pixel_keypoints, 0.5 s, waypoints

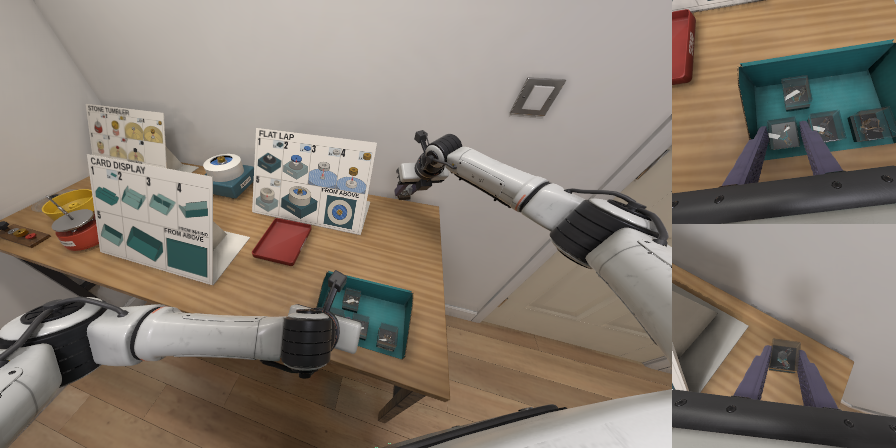R 235 -113 770, -5 21 98, 100 -7 7, 39. L -3 228 536, 13 30 94, 96 19 -20, 50. Base. Head -12 44. Camera 1364, 0 -72 -69

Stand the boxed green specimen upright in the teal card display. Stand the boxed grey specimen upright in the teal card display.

R575460380555478402570478396 L462614359495619388461605393 B500500500 E500500
